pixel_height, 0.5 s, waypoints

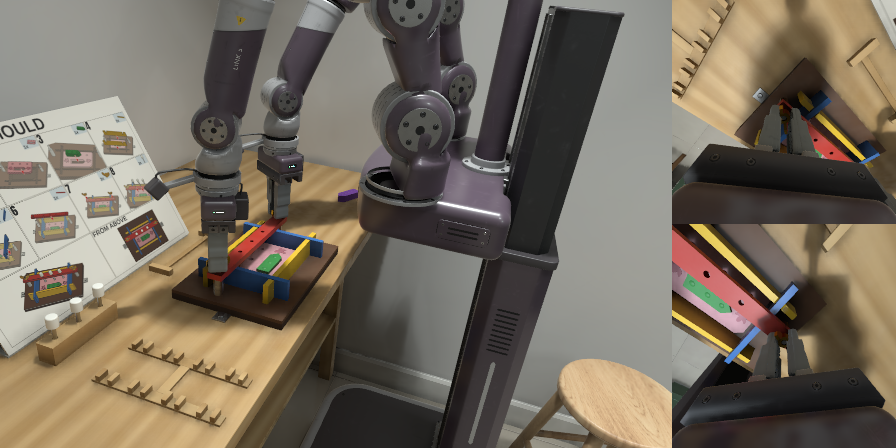R -79 414 916, 1 100 0, -58 1 82, 15. L -153 413 696, -1 100 0, -25 0 97, 15. Base. Camera 494, 4 43 90, 100 -9 0

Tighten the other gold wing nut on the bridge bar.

R277209079501496500529 L218259081500496500526 B500500500
